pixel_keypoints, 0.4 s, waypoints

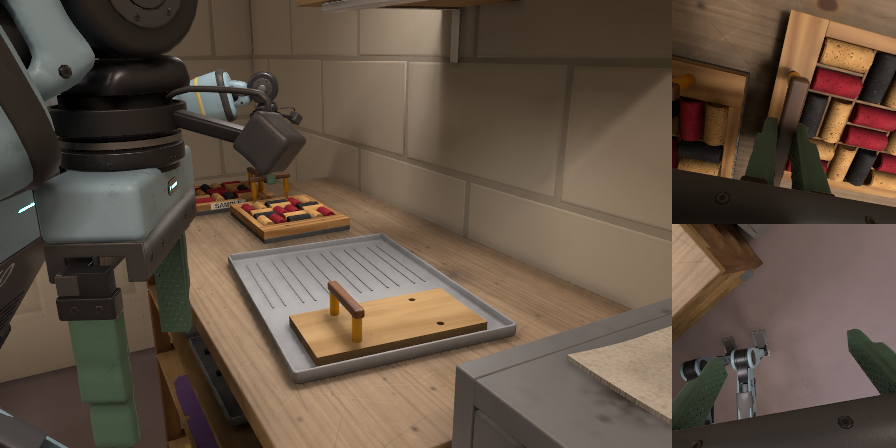R -112 81 338, 2 95 30, 3 30 -95, 110. L -156 -107 1316, 3 95 30, 45 25 -86, 13. Base. Camera 369, -2 -95 -30

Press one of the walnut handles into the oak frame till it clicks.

R290406501 L430361503434438507431436498 B500500500
